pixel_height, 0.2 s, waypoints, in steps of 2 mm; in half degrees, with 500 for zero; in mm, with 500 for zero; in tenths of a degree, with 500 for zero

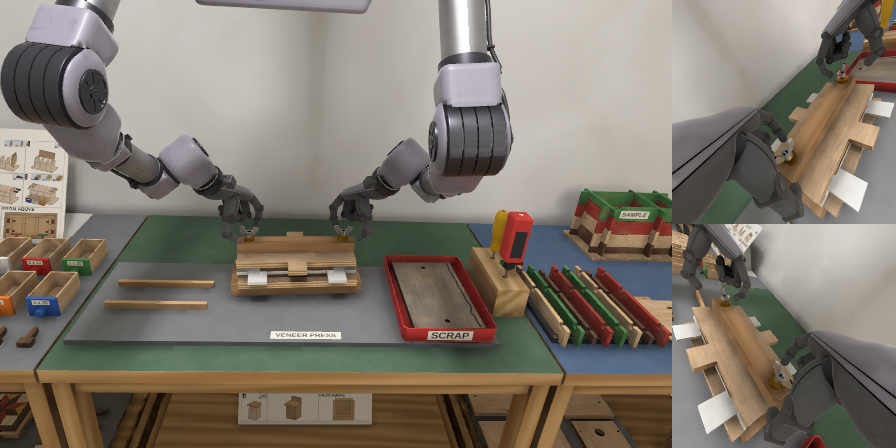R 53 477 950, -14 99 -10, -61 -1 79, 39, tips 15 9 117, 24 84 118, 5 43 75, -11 40 66, -27 38 59. L -176 477 921, 16 99 -7, -41 0 -91, 39, tips 15 -9 117, 24 -83 117, 5 -44 75, -11 -40 66, -27 -38 60. Base. Camera 1467, 2 44 90, 100 -5 0

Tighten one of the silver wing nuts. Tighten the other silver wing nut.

R352227499505485495510t500492508i501505507m500500499r500500499l500500499 L240229499503515506510t500506507i501491508m500500499r500500499l500500500 B500500500
